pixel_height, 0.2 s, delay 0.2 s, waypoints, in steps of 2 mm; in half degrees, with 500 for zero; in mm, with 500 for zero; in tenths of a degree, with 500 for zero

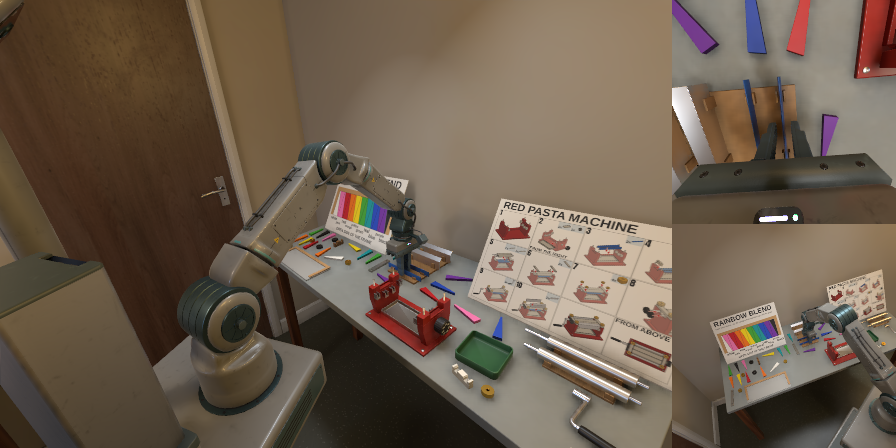R 162 567 899, 0 100 0, -81 -1 -59, 20. Base. Camera 1371, -5 38 92, 99 13 0

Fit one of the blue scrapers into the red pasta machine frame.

R403269403500500500480 B500500500
